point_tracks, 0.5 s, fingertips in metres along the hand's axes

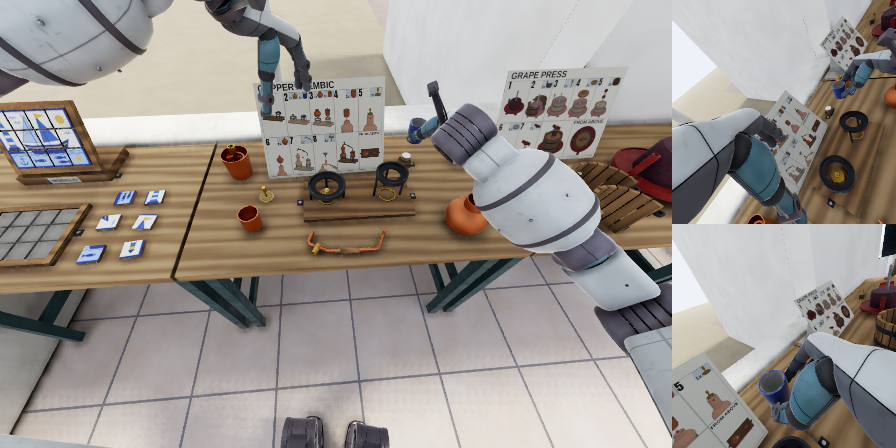R 236 -251 673, -38 -10 92, 85 -43 30, 22, tips 21 29 153, 22 86 155, 9 55 79. L -110 -281 523, -1 59 81, -49 70 -51, 112, tips 22 8 154, 33 -124 155, 9 -124 154. Base. Head 5 55. Camera 624, 0 -58 -82
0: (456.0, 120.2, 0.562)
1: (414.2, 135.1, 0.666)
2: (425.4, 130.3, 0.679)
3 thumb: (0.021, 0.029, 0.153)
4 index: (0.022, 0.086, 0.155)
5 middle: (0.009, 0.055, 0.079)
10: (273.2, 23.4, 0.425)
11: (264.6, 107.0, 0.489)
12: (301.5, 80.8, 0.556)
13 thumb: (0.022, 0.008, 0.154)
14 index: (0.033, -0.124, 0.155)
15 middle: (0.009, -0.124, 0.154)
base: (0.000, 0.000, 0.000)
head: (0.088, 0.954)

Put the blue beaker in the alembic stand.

0: (444.0, 168.0, 0.520)
1: (408.8, 172.6, 0.633)
2: (417.8, 170.2, 0.638)
3 thumb: (0.022, 0.039, 0.151)
4 index: (0.024, 0.076, 0.153)
10: (241.9, 56.9, 0.515)
11: (235.4, 122.6, 0.582)
12: (275.6, 100.7, 0.642)
14 index: (0.033, -0.125, 0.155)
